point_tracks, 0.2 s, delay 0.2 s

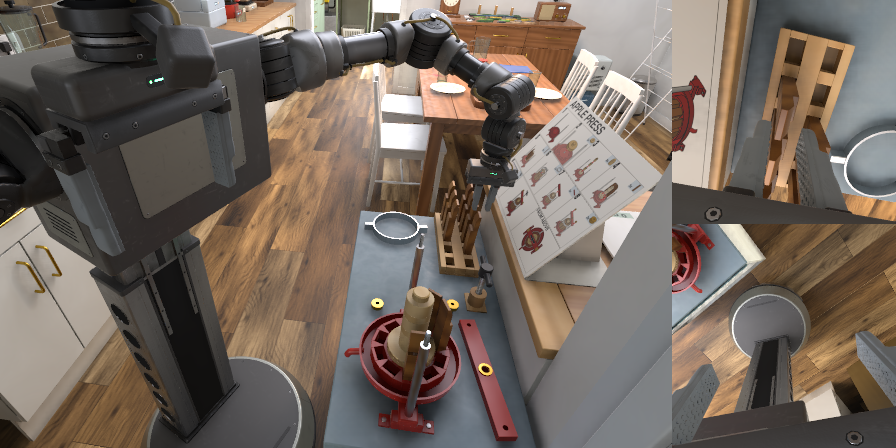R -141 -20 334, -1 80 60, -53 50 -68, 110. L 380 -49 1009, -2 81 59, -99 -10 11, 22. Base. Camera 1502, 1 -80 -60
0: (129.3, 52.2, 0.263)
1: (226.2, 169.7, 0.379)
2: (100.4, 239.9, 0.290)
10: (492.3, 163.0, 0.938)
11: (472.3, 203.6, 1.011)
12: (488.8, 205.0, 1.006)
base: (0.000, 0.000, 0.000)

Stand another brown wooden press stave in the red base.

0: (127.8, 53.1, 0.262)
1: (225.4, 170.5, 0.378)
2: (99.1, 241.3, 0.289)
10: (491.5, 166.4, 0.943)
11: (471.7, 206.4, 1.017)
12: (488.3, 207.8, 1.012)
